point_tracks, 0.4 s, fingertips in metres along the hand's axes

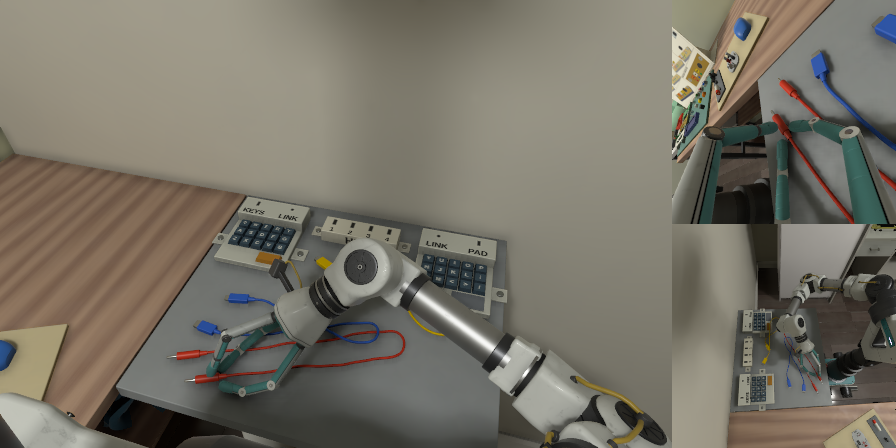R -176 231 736, -77 59 26, 59 49 64, 19, tips 0 -16 200, 14 6 199, -15 6 199. Base. Camera 673, -2 -75 -67
0: (278.1, 331.8, 0.705)
1: (211.2, 369.2, 0.724)
2: (230.1, 376.5, 0.749)
3 thumb: (0.000, -0.016, 0.200)
4 index: (0.014, 0.006, 0.199)
5 middle: (-0.015, 0.006, 0.199)
base: (0.000, 0.000, 0.000)

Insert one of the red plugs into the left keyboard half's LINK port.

0: (277.6, 332.5, 0.706)
1: (214.9, 371.3, 0.730)
2: (226.0, 375.6, 0.745)
3 thumb: (0.000, -0.013, 0.200)
4 index: (0.004, 0.003, 0.196)
5 middle: (-0.005, 0.003, 0.196)
